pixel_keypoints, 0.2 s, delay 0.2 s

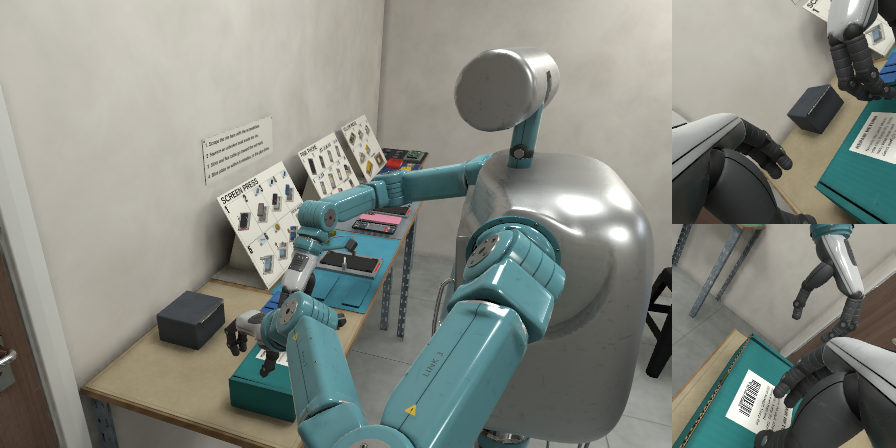R -82 198 976, -5 94 35, -44 29 -85, 36, tips 15 22 125, 21 72 125, 4 73 126. L -151 242 820, -22 82 53, 73 50 -47, 50, tips 15 -14 124, 21 -79 126, 4 -79 125. Base. Camera 702, 3 -92 -39

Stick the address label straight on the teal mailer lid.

R466519566470588557454601555t500500500i500500501m500500500 L425628500429718499403679502t500500500i500500500m500500500 B500500500
